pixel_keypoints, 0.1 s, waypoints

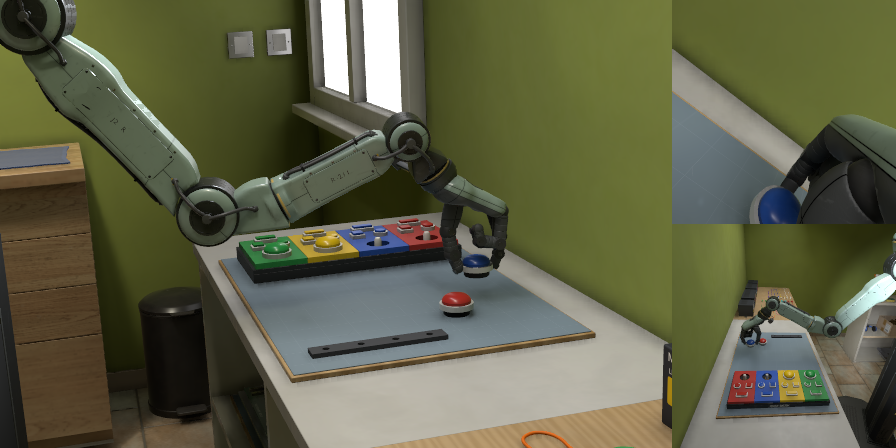R 241 64 1803, 6 97 23, 97 -11 24, 28, tips 20 23 148, 19 89 150, 8 52 85, -13 48 76. Base. Camera 572, -5 -97 -24

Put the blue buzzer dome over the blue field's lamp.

R621424516613527517631524515t502525494i503474494m500500496r500500498 B500500500
